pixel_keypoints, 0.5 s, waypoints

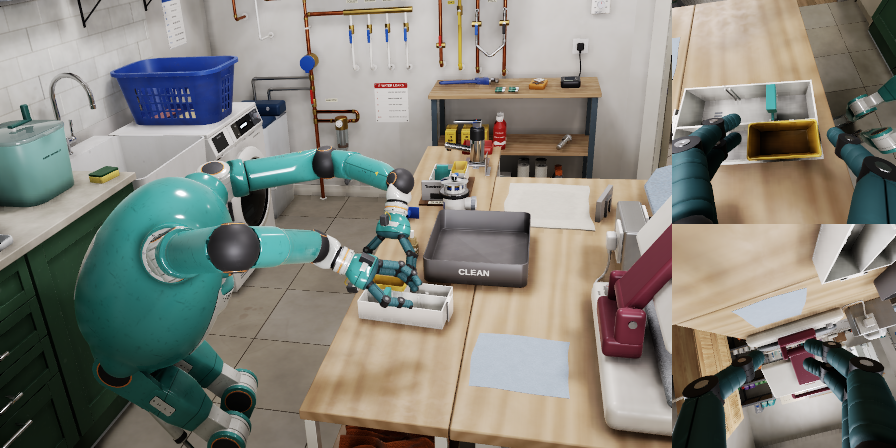R 162 151 1473, 90 43 -4, 33 -61 72, 43, tips 0 -31 145, 12 30 147, -12 29 146. L 128 119 1689, -16 97 -18, -88 -6 47, 95, tips 0 57 146, 12 -55 147, -12 -56 147. Base. Camera 899, -8 -91 -41

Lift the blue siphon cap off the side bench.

R523566500569618498576586502t500500500i500500500m500500500 L555468486526535487571540484t500500500i500500500m500500500 B500501500
